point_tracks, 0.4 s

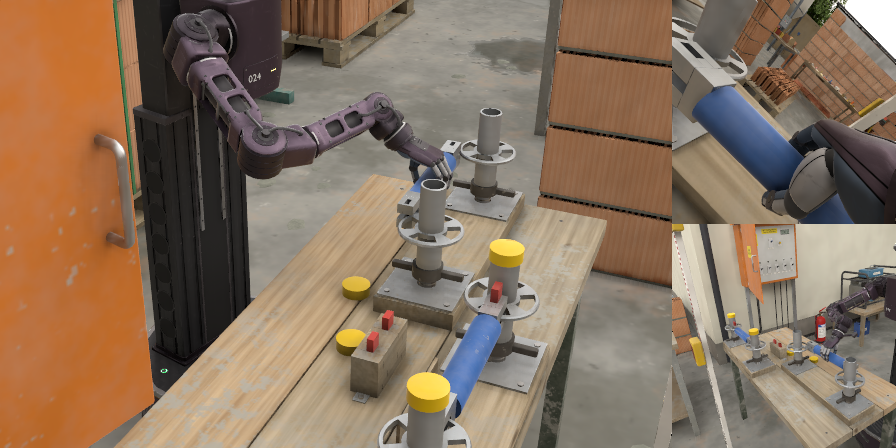R 200 -80 1965, 16 88 44, 95 -1 -33, 34, tips 12 15 104, 18 62 105, 3 61 106, -10 61 102, -22 63 92. Base. Camera 1744, 1 -88 -48
0: (424.4, 131.4, 1.912)
1: (418.3, 185.0, 1.974)
2: (443.9, 184.5, 1.956)
3: (0.012, 0.015, 0.104)
4: (0.018, 0.062, 0.105)
5: (0.003, 0.061, 0.106)
6: (-0.010, 0.061, 0.102)
7: (-0.022, 0.063, 0.092)
base: (0.000, 0.000, 0.000)

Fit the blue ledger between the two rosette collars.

0: (428.2, 129.9, 1.907)
1: (425.6, 183.6, 1.967)
2: (444.0, 183.2, 1.954)
3: (0.013, 0.047, 0.094)
4: (0.017, 0.043, 0.100)
5: (0.004, 0.051, 0.102)
6: (-0.010, 0.056, 0.101)
7: (-0.023, 0.062, 0.092)
